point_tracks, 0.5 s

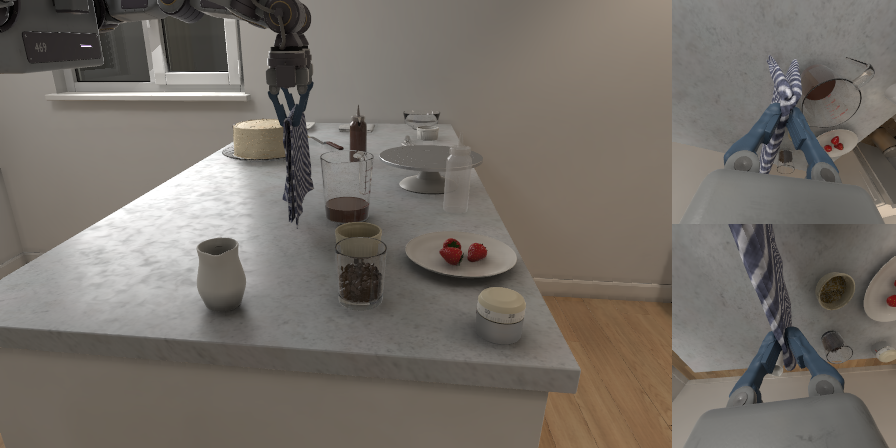R -85 -193 878, 1 93 36, 100 -1 0, 3. L -86 -261 1051, 1 93 36, 100 -1 0, 2. Base. Camera 387, -1 -93 -36
0: (285.7, 49.6, 0.834)
1: (282.6, 118.7, 0.878)
2: (295.2, 118.6, 0.878)
10: (294.0, 47.6, 1.008)
11: (301.4, 105.3, 1.051)
12: (291.4, 105.4, 1.051)
base: (0.000, 0.000, 0.000)

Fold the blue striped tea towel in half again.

0: (285.8, 49.6, 0.834)
1: (282.1, 118.7, 0.878)
2: (295.8, 118.6, 0.878)
10: (294.0, 47.6, 1.008)
11: (300.9, 105.2, 1.051)
12: (291.9, 105.4, 1.051)
